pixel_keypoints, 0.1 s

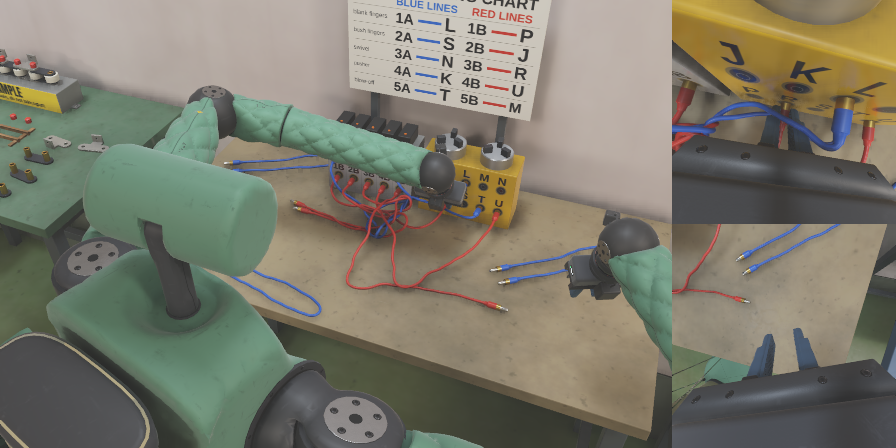R 455 121 1223, 2 42 91, 100 -4 0, 27. L 264 -52 1629, 25 28 93, 91 25 -32, 12. Base. Camera 1076, -3 -76 -65

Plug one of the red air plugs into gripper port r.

R769562500 L602443500616470498598463501 B500500500
